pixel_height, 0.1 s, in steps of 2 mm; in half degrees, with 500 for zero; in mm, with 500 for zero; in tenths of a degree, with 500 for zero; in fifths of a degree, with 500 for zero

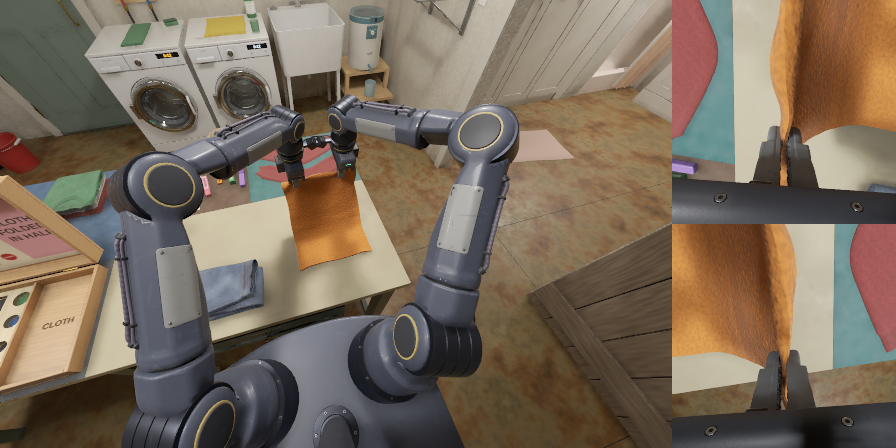R 14 550 573, -4 99 14, -28 -15 95, 5. L -125 552 532, -4 99 13, 27 14 -95, 5. Base. Head -16 56. Camera 1556, 0 83 56, 100 0 0

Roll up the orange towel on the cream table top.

R338161520505500502495 L293171520505499501499 B500500500
